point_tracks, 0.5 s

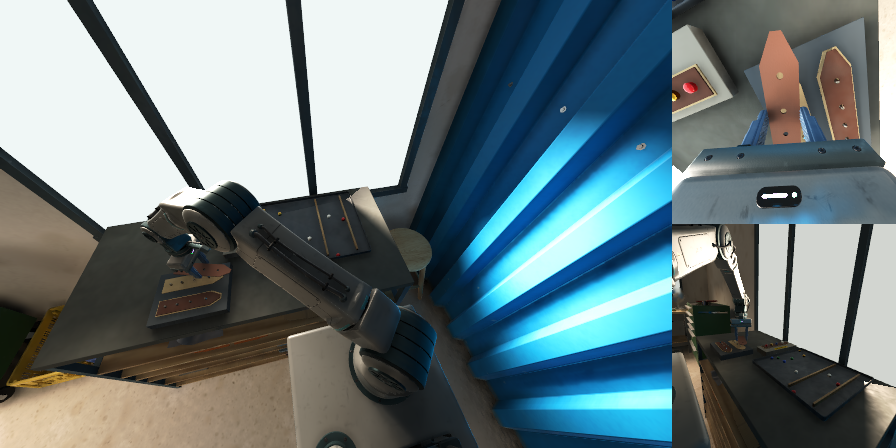R -462 151 767, 0 64 77, -6 77 -64, 45. Base. Camera 769, 0 -64 -77
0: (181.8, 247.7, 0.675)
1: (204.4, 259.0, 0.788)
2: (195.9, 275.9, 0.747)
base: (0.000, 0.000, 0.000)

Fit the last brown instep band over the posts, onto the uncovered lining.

0: (167.6, 257.7, 0.677)
1: (189.2, 268.8, 0.787)
2: (186.1, 283.2, 0.752)
